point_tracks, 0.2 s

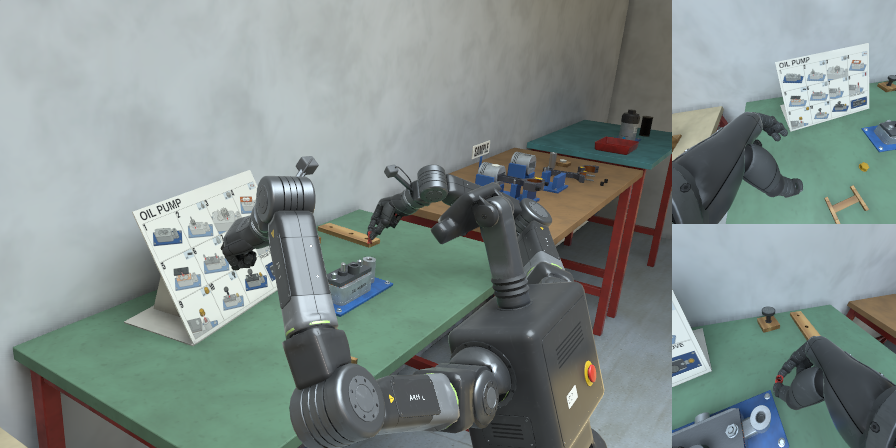R 93 23 1741, -53 83 18, -22 -34 92, 2, tips 15 34 124, 16 57 125, 7 45 62, -10 43 56, -22 42 51. L -126 67 1166, 18 68 71, 90 18 -40, 70, tips 15 -4 125, 24 -89 126, 6 -89 126, -10 -40 66, -22 -39 60. Base. Camera 714, 5 -94 -33
0: (396.4, 193.0, 1.720)
1: (372.2, 233.3, 1.731)
2: (370.0, 230.4, 1.751)
3: (0.015, 0.034, 0.124)
4: (0.016, 0.057, 0.125)
5: (0.007, 0.045, 0.062)
6: (-0.010, 0.043, 0.056)
7: (-0.022, 0.042, 0.051)
10: (243.1, 214.0, 1.081)
11: (285.0, 267.1, 1.148)
12: (240.6, 256.4, 1.184)
13: (0.015, -0.004, 0.125)
14: (0.024, -0.089, 0.126)
15: (0.006, -0.089, 0.126)
16: (-0.010, -0.040, 0.066)
17: (-0.022, -0.039, 0.060)
base: (0.000, 0.000, 0.000)

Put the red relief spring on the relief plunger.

0: (396.5, 199.9, 1.687)
1: (372.1, 241.1, 1.698)
2: (369.9, 238.3, 1.716)
3: (0.016, 0.044, 0.120)
4: (0.018, 0.048, 0.122)
5: (0.007, 0.044, 0.063)
10: (243.1, 214.0, 1.081)
11: (285.0, 267.1, 1.148)
12: (240.5, 256.4, 1.184)
16: (-0.010, -0.041, 0.066)
17: (-0.021, -0.039, 0.059)
